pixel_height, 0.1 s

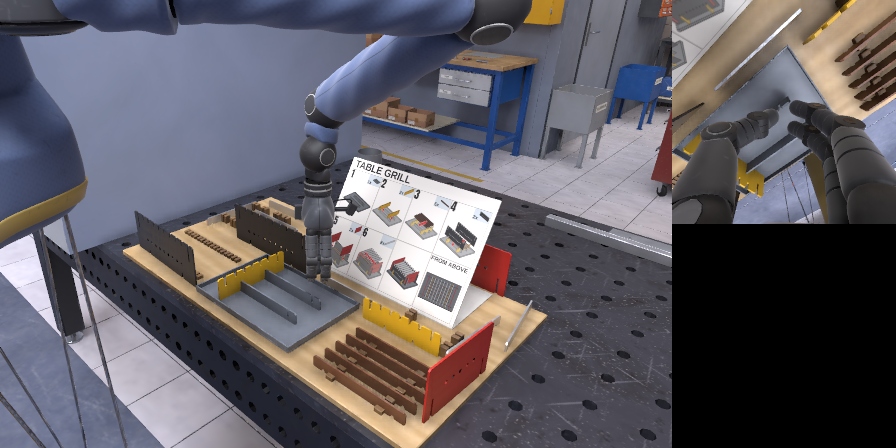R -29 604 1011, 1 100 -9, 8 -9 -99, 12, tips 0 -18 177, 15 16 178, -15 16 178. Base. Camera 725, 1 44 90, 100 -2 0

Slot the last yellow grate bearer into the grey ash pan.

R338275120501525500500t500500500i500500500m500500500 B500500500
